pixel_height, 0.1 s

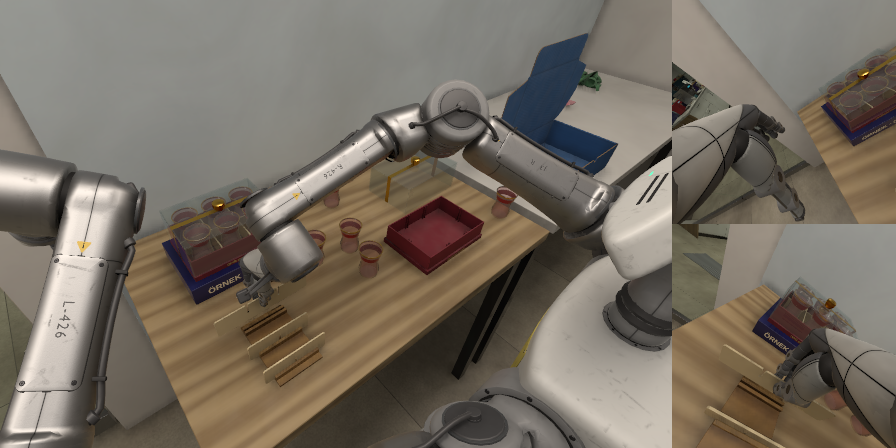R -139 611 474, 0 100 0, -61 0 79, 0, tips 17 42 134, 25 56 135, 6 56 134, -11 45 61. L -356 426 384, 0 100 0, 66 0 -75, 104, tips 9 10 133, 25 -112 135, 6 -113 135, -11 -113 131. Base. Camera 700, 1 66 75, 100 -2 0

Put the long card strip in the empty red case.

R270278128500500499500t500515494i498490496m500495498r500501499 L093265275500500500500 B500500500
